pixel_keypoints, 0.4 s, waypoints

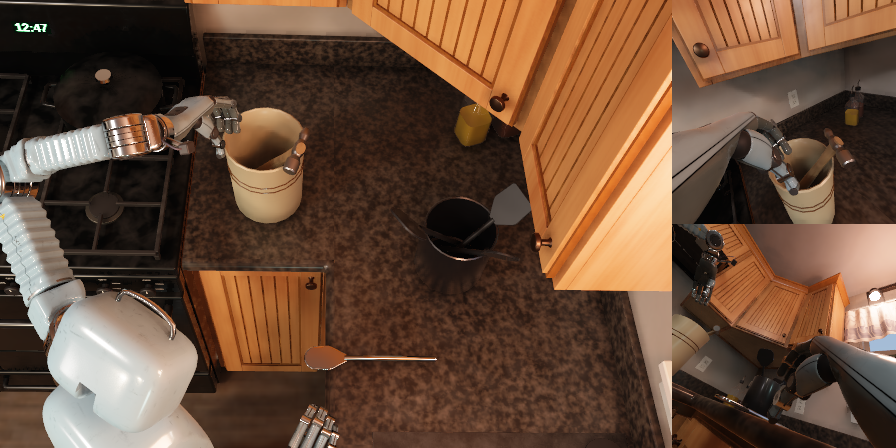R -50 390 1364, 32 -48 82, 35 -74 -57, 56, tips 16 53 128, 25 125 127, 6 125 127, -11 126 122, -27 129 106. L -214 -165 1351, 36 58 72, -30 81 -50, 45, tips 16 -58 127, 25 -120 127, 6 -120 128, -11 -120 122, -28 -124 106. Camera 1413, 4 -52 -86

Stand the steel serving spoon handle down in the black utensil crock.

R436794571465749558473719554t500500500i500499500m500499500r500500500l500500500 L358306500384389501396355499t500501500i500500500r500501500l500500500
